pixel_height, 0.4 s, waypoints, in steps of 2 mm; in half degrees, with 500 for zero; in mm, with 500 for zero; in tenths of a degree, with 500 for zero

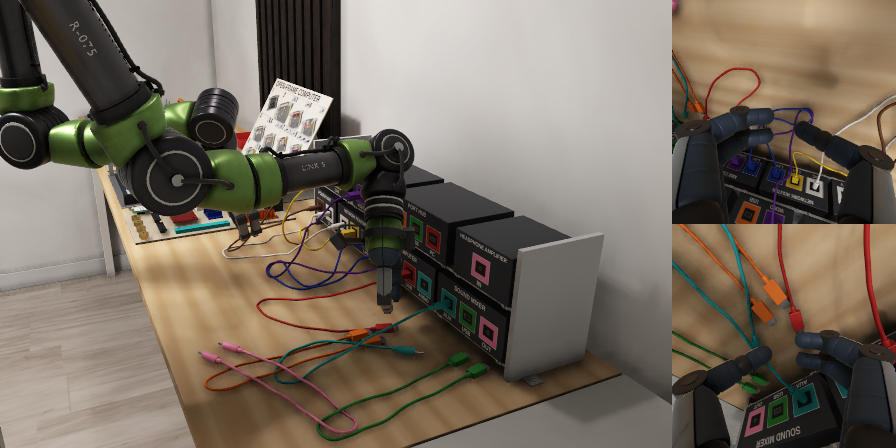R 83 469 859, 8 100 1, 14 -2 99, 22, tips 0 -21 129, 12 19 130, -12 19 130. L -163 427 1046, 29 95 -14, -36 24 90, 20, tips 0 19 129, 12 -18 131, -12 -18 131. Base. Camera 1305, 0 36 93, 100 0 0

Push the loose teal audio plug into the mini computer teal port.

R393334398498505503501t500499500i500501500m500500500 L247237439500500500501t500500500i500500500m500500500 B500500500
